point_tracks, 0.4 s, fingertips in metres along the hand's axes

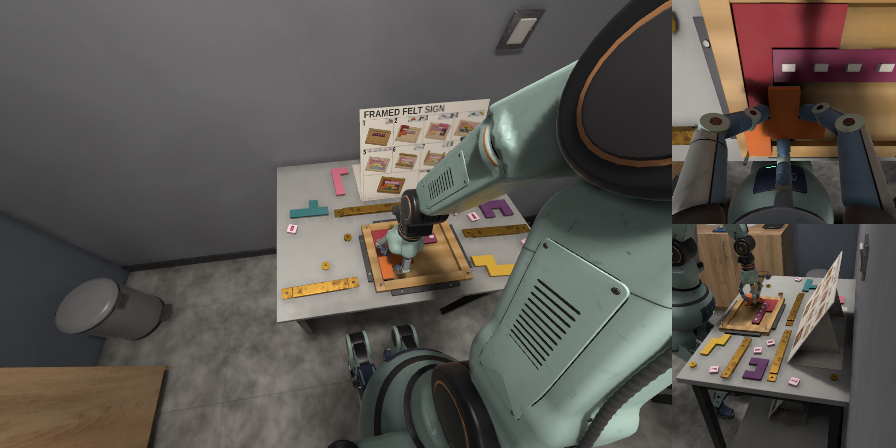R 175 96 660, 0 52 85, 93 32 -20, 41, tips 0 -27 146, 24 14 147, -27 15 147. Base. Camera 656, 0 -53 -85
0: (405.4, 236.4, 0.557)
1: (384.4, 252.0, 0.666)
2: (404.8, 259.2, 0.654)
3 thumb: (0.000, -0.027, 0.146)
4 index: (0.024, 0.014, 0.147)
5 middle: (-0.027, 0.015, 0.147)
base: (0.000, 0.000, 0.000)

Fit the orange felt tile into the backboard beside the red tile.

0: (410.8, 238.8, 0.557)
1: (388.6, 253.7, 0.663)
2: (403.9, 259.5, 0.657)
3 thumb: (0.000, -0.022, 0.144)
4 index: (0.016, 0.012, 0.144)
5 middle: (-0.017, 0.009, 0.144)
